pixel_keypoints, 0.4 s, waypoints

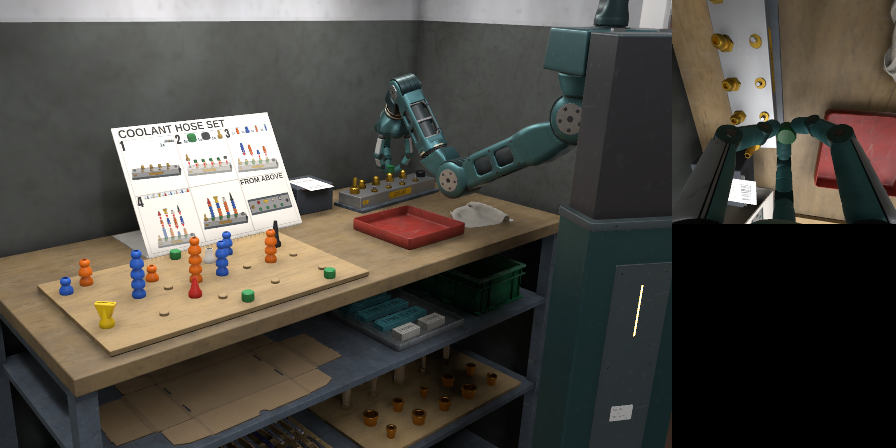R 146 -154 1881, -4 91 42, 21 42 -88, 16, tips 0 -14 151, 16 9 152, -15 9 151. Base. Camera 548, 2 -95 -31

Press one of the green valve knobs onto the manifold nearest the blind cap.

R580345571577400570578407570t500523486i465483474m534485475 B500500500
